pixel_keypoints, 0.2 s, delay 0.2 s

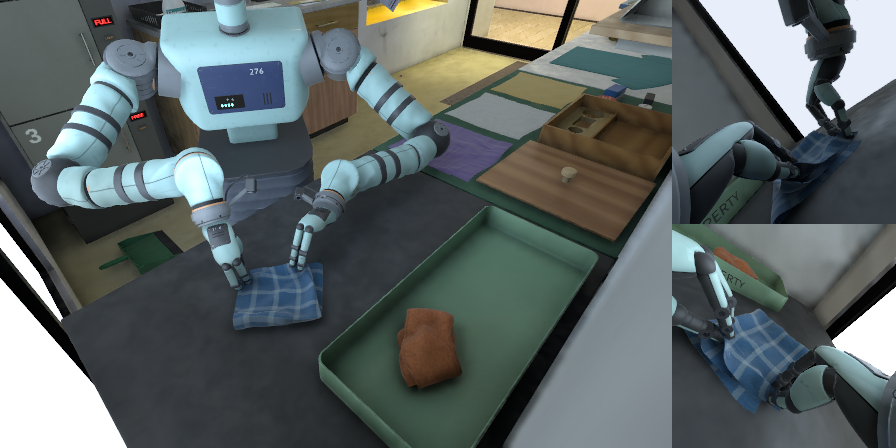R -166 99 685, 19 74 64, 24 60 -76, 1, tips 13 31 105, 18 43 106, 4 46 105. L -71 70 691, -32 95 1, 14 4 99, 0, tips 13 -34 106, 19 -44 106, 3 -41 107. Base. Camera 1310, -1 -76 -65

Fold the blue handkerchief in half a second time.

R378497467406567468406576473t501513496i499493498m500497499 L481452461462547472459549471t500485495i498510496m501506496 B500500500
